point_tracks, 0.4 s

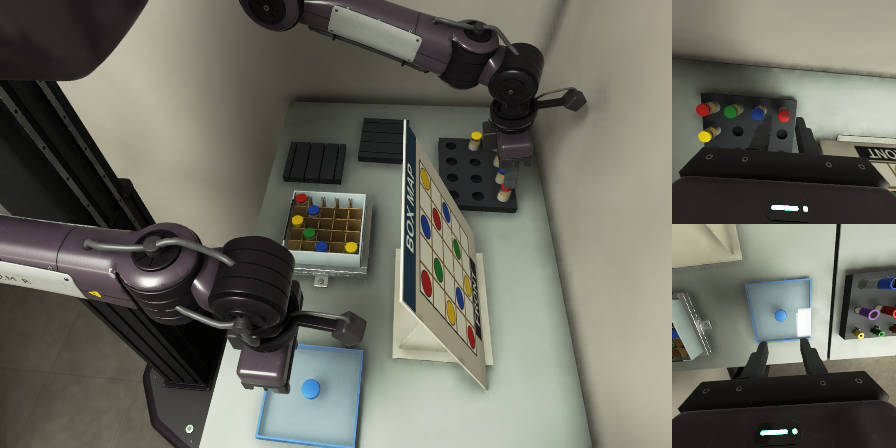R -64 174 579, 5 59 81, -11 81 -58, 46. L 307 -90 823, 24 59 77, -12 80 -58, 32. Base. Camera 708, -5 -59 -80
0: (268.2, 322.8, 0.483)
1: (288.4, 337.7, 0.599)
2: (279.0, 389.5, 0.560)
10: (511.8, 120.5, 0.730)
11: (509.8, 183.3, 0.807)
12: (506.8, 161.3, 0.838)
base: (0.000, 0.000, 0.000)

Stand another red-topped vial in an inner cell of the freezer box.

0: (267.1, 322.4, 0.483)
1: (287.6, 337.3, 0.599)
2: (278.2, 389.1, 0.560)
10: (511.7, 125.5, 0.738)
11: (510.0, 187.2, 0.815)
12: (507.0, 165.3, 0.845)
